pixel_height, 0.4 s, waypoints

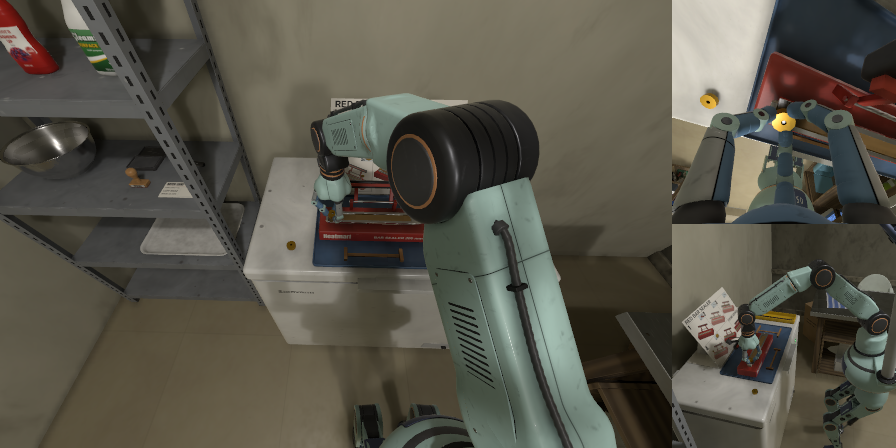R -9 572 489, 0 100 1, 99 0 -17, 20, tips 0 -18 146, 18 3 145, -15 11 146. Base. Head 0 52. Camera 665, 0 79 62, 100 0 0

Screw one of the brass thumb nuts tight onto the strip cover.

R332212093500500500516t500488500i509508501m490505500 B500500500
